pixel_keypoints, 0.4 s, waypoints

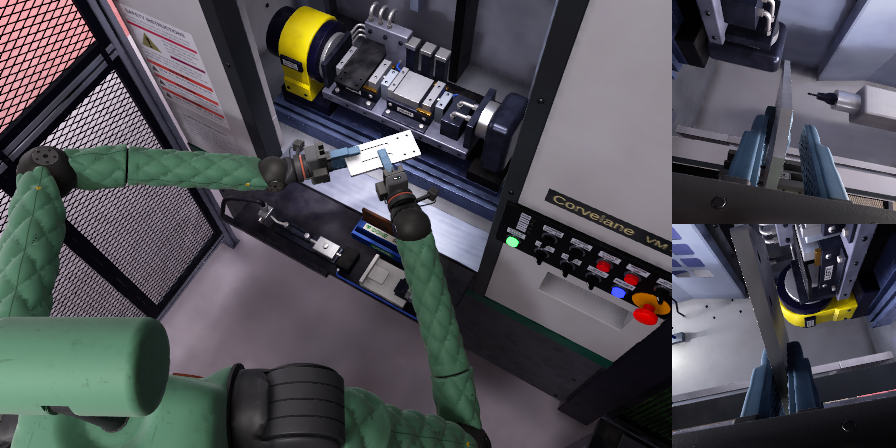R 115 -167 1460, -28 -83 48, 10 47 88, 8. L 48 -169 1464, 97 -23 2, -9 -46 -88, 28. Base. Camera 1468, -9 -46 -88

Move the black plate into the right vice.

R548459481541407506542416498 L466384524503337541504355539 B500500500
